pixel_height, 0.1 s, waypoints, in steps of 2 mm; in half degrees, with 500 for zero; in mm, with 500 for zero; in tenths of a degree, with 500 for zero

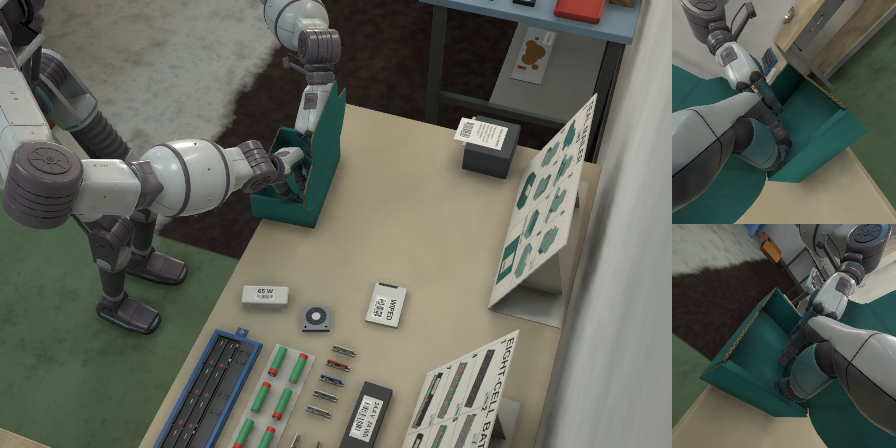R -125 1475 1235, 30 95 -5, 31 -5 95, 22, tips 21 38 153, 30 81 155, 6 81 155. L -74 1475 1359, 27 95 -15, 33 6 94, 0, tips 20 -53 151, 30 -67 155, 6 -63 154. Base. Camera 2352, -2 79 61, 100 3 0

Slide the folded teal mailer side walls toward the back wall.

R299193436501500501509t500491501i500500500m500500500 L323152436499500502500t500502501i500503499m500501500 B500500500
